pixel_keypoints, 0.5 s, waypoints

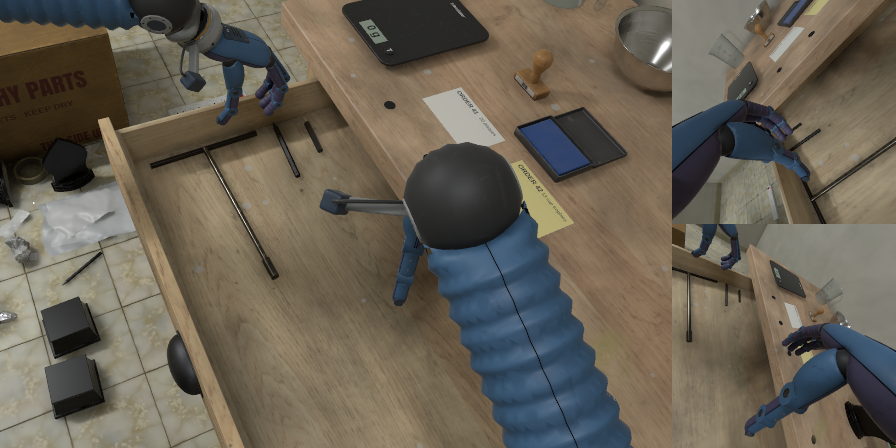R 89 24 704, -10 57 81, 31 -76 58, 116, tips 15 -27 139, 23 111 142, 6 111 142, -11 111 137. L -139 -172 953, -10 57 81, -89 32 -33, 56, tips 15 -6 144, 24 -77 142, 6 -76 142, -11 -77 138. Camera 852, 10 -57 -81

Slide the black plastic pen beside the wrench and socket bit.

done
